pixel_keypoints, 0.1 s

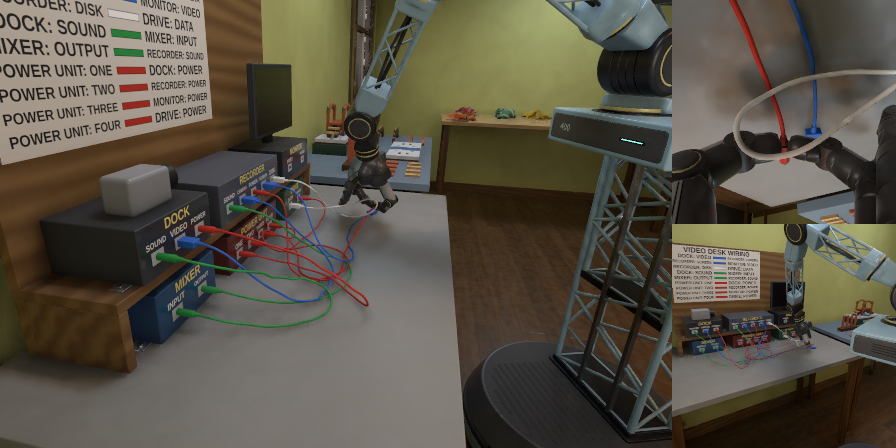R 113 -49 1201, 17 74 65, -73 -34 59, 4, tips 0 -14 158, 30 102 174, 0 13 160, -30 105 172. Camera 421, 2 -93 -35

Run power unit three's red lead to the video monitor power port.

R535419515541470517537468513t500510494i500505497m500484491r500502499
